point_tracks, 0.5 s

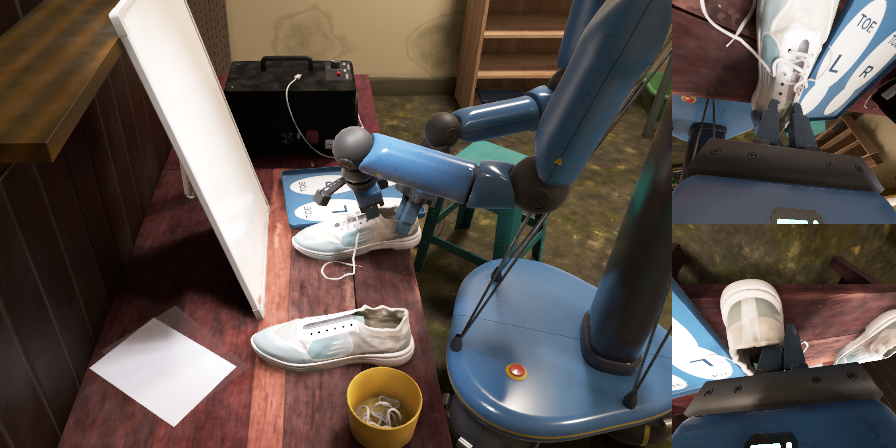R 141 8 1276, -35 89 29, 34 41 -85, 9. L 71 -33 1242, 18 46 87, -31 -82 49, 19. Base. Camera 825, 1 -80 -60
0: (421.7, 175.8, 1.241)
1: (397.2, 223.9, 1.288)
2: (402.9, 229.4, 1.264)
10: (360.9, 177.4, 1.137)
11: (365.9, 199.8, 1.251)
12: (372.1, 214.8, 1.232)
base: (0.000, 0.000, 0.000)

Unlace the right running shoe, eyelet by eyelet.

0: (421.9, 177.4, 1.243)
1: (398.4, 226.2, 1.287)
2: (402.4, 230.1, 1.270)
10: (359.3, 184.5, 1.146)
11: (365.2, 207.9, 1.258)
12: (369.9, 219.3, 1.243)
